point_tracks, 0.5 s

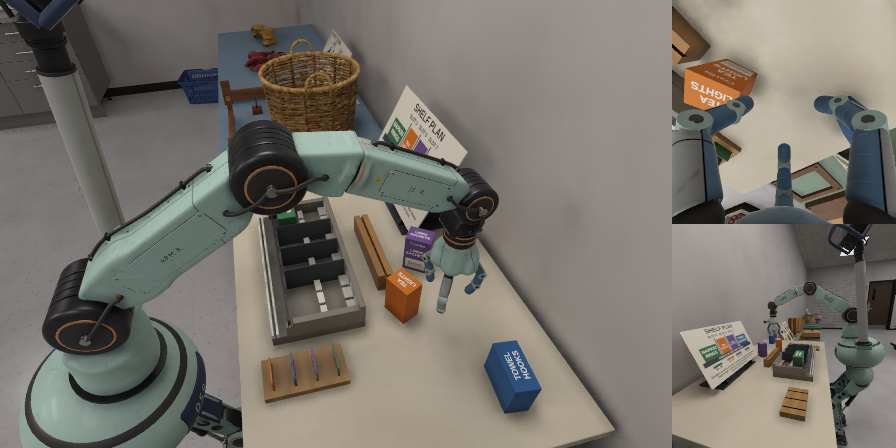R 235 140 851, 3 75 66, 57 53 -63, 77, tips 0 -47 147, 40 24 146, -40 24 147. Base. Camera 821, -3 -75 -66
0: (455.4, 249.2, 0.771)
1: (429.5, 275.3, 0.881)
2: (463.8, 304.4, 0.820)
3: (0.000, -0.047, 0.147)
4: (0.040, 0.024, 0.146)
5: (-0.040, 0.024, 0.147)
base: (0.000, 0.000, 0.000)

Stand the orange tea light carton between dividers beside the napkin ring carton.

0: (431.8, 240.0, 0.794)
1: (408.6, 267.0, 0.903)
2: (442.3, 293.6, 0.844)
3: (0.000, -0.046, 0.147)
4: (0.040, 0.023, 0.146)
5: (-0.040, 0.023, 0.147)
